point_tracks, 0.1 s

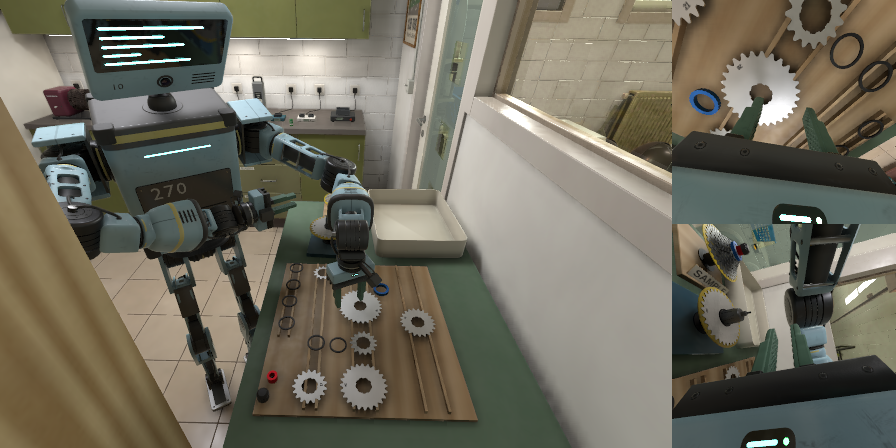R -132 -70 938, 83 -30 48, 1 -84 -55, 19. L 35 197 832, -1 83 56, -92 21 -33, 54. Base. Camera 688, 1 -83 -55
0: (252.2, 211.1, 0.881)
1: (291.0, 205.3, 0.948)
2: (290.1, 193.8, 0.927)
10: (349.8, 263.3, 0.764)
11: (335.2, 301.9, 0.819)
12: (360.8, 293.6, 0.844)
base: (0.000, 0.000, 0.000)

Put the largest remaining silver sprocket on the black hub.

0: (252.2, 211.0, 0.881)
1: (290.9, 205.2, 0.948)
2: (290.1, 193.8, 0.927)
10: (349.5, 266.0, 0.772)
11: (335.3, 304.3, 0.826)
12: (360.6, 296.0, 0.851)
